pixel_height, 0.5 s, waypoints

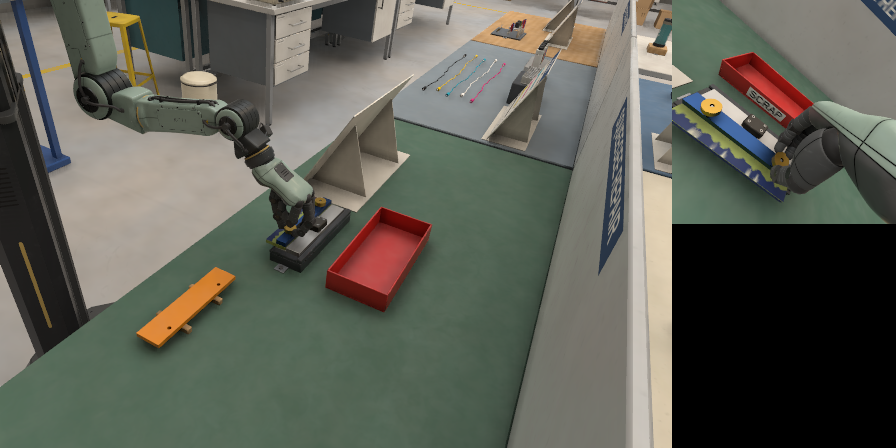R -41 638 887, 0 100 0, 92 0 -40, 20, tips 20 36 148, 31 74 150, 8 75 149, -14 52 67. Base. Camera 712, 6 57 82, 100 -10 0

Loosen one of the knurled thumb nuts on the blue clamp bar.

R290224075501436500485t500509498i499496498m500496498r500500500 B500500500
